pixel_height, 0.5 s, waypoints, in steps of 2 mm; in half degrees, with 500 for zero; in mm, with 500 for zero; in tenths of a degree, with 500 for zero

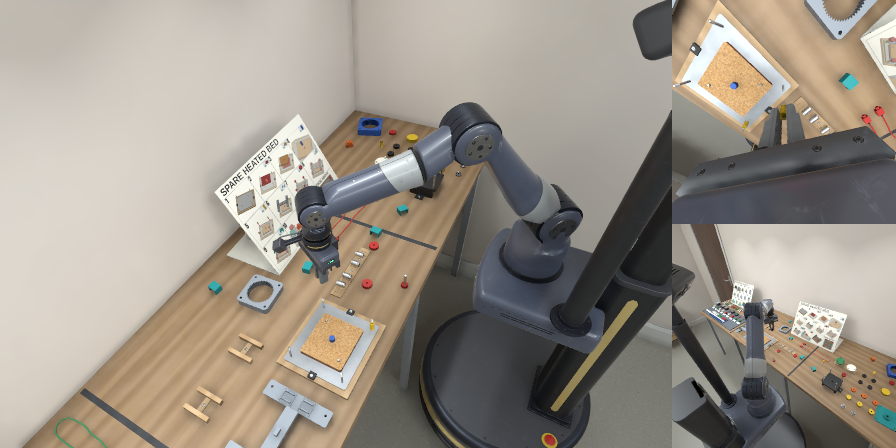R -83 790 637, -1 100 0, -54 -1 84, 10. Base. Camera 1753, -4 70 72, 100 6 0

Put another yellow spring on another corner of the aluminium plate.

R321292452500500500490 B500500500
